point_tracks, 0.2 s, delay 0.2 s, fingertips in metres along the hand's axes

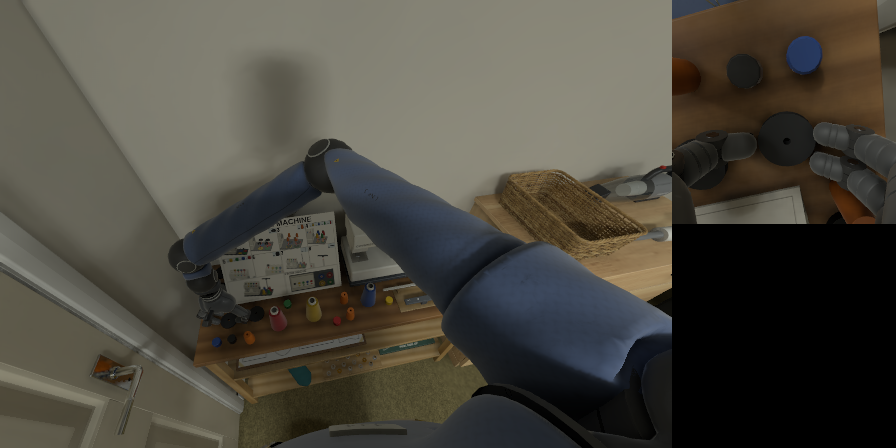R -376 337 891, -1 70 71, -99 -8 7, 50, tips 0 -37 160, 15 36 161, -15 36 161. Base. Camera 881, 0 -70 -71
0: (217.6, 302.3, 0.805)
1: (238.2, 319.5, 0.889)
2: (219.0, 317.4, 0.893)
3 thumb: (0.000, -0.037, 0.160)
4 index: (0.015, 0.036, 0.161)
5 middle: (-0.015, 0.036, 0.161)
base: (0.000, 0.000, 0.000)

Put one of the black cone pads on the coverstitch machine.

0: (217.6, 302.3, 0.805)
1: (235.1, 319.2, 0.889)
2: (222.0, 317.8, 0.892)
3 thumb: (0.000, -0.032, 0.159)
4 index: (0.015, 0.032, 0.160)
5 middle: (-0.015, 0.026, 0.160)
